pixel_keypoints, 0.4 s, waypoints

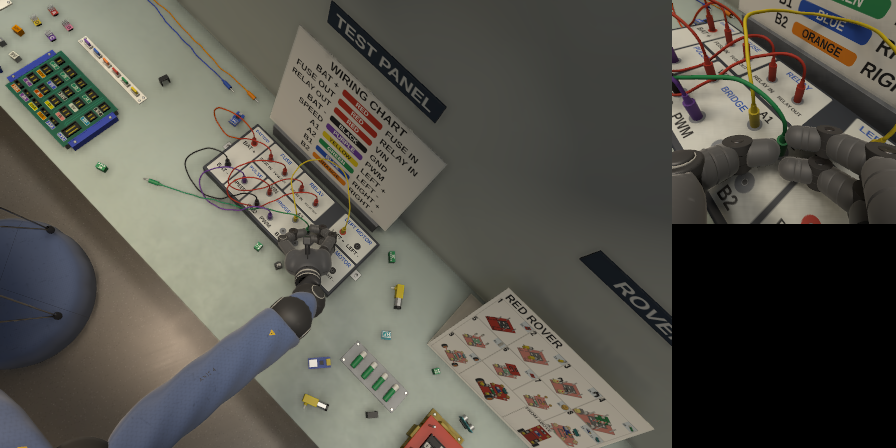R -72 18 1277, -4 -56 82, 100 3 7, 1, tips 0 -15 159, 15 10 159, -15 6 158. Base. Camera 1277, 15 -29 -94

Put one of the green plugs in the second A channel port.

R471551497470508498475508497t500506497i500496498m500500500 B500500500
